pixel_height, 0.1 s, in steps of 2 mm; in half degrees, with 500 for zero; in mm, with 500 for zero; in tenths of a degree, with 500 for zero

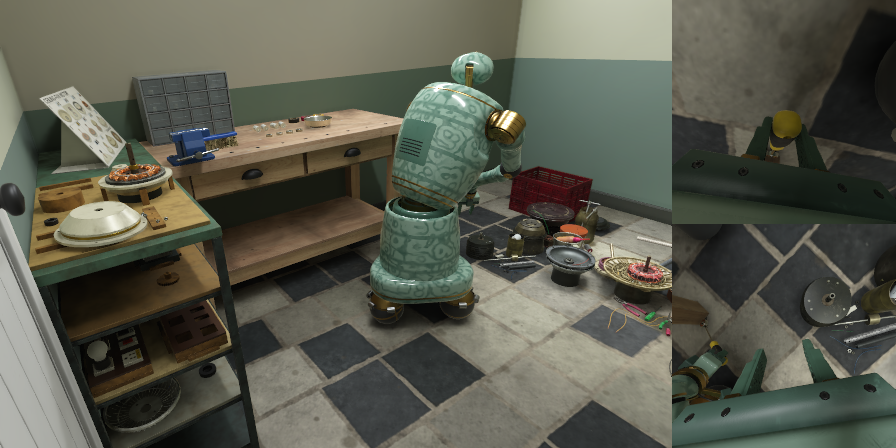R 664 917 2075, -1 95 31, 100 0 1, 51. L 420 1137 2057, -11 98 16, -83 0 -55, 32. Base. Camera 1237, -2 42 91, 100 5 0

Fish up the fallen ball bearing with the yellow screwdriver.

L418249052501500501490 B500500500
